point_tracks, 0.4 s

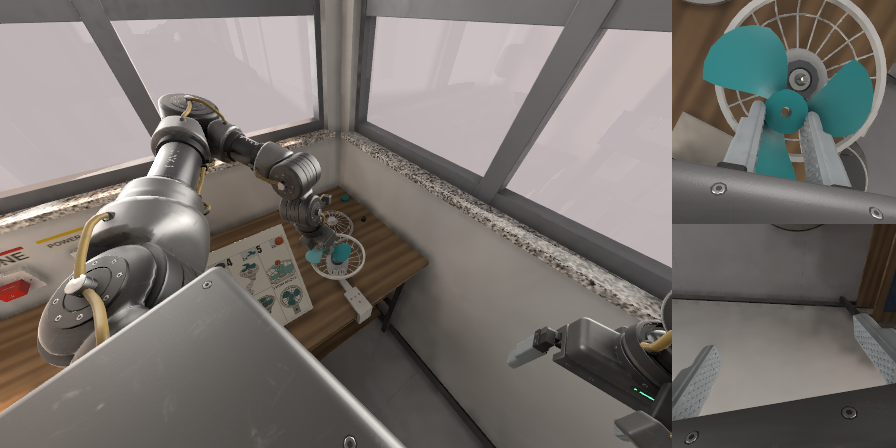R 312 226 303, 0 71 70, -77 -45 45, 110. L -33 69 673, 21 49 84, 77 45 -46, 30. Base. Head 40 45. Camera 710, 0 -71 -70
0: (654.4, 367.2, 0.219)
1: (631.1, 431.8, 0.274)
2: (511.4, 355.6, 0.333)
10: (312.2, 226.8, 0.572)
11: (330.5, 250.2, 0.661)
12: (318.0, 241.9, 0.684)
base: (0.000, 0.000, 0.000)
head: (0.691, 0.779)

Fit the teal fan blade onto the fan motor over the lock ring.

0: (654.6, 367.3, 0.219)
1: (631.3, 431.8, 0.274)
2: (511.5, 355.6, 0.333)
10: (324.1, 226.2, 0.587)
11: (336.7, 246.7, 0.683)
12: (331.5, 243.4, 0.693)
